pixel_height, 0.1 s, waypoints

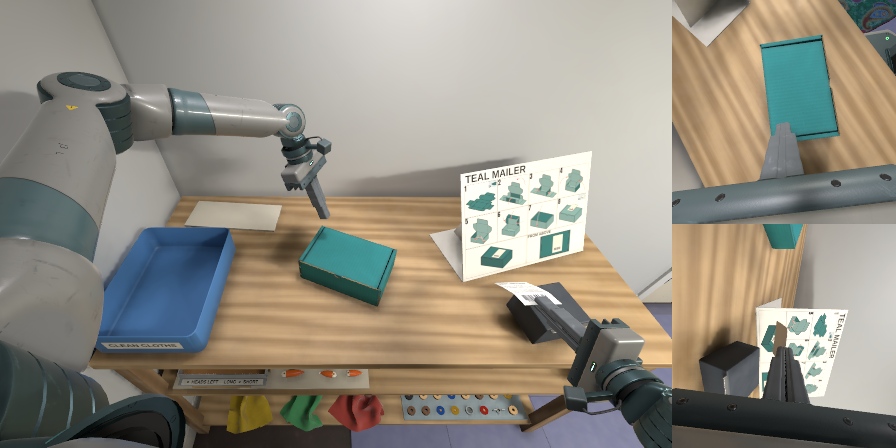R 419 539 321, -3 37 93, -2 -93 37, 0. L -28 550 598, 31 94 -13, -40 0 -92, 0. Base. Head 24 44. Camera 713, 1 70 71, 100 -1 0

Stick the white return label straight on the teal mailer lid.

R479283175500509501501 L323213161 B500500500 E501500
